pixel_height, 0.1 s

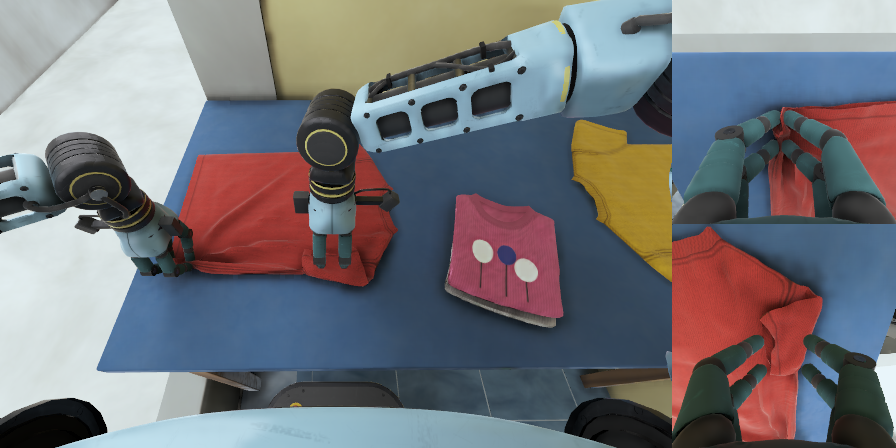R -5 426 238, 0 99 -11, 0 -11 -99, 40, tips 19 -28 131, 19 28 132, -19 28 131, -19 -28 131. L -279 460 232, 0 100 0, 0 0 100, 0, tips 19 6 132, 19 -10 132, -19 -11 131, -19 4 131. Base. Head 0 56. Camera 479, 0 83 56, 100 0 0

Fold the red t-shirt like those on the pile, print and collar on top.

R335247049504500500499t500500500i500500499m500501500r500500500 L177259018t500470479i500543466m500540470r500462467 B500500500
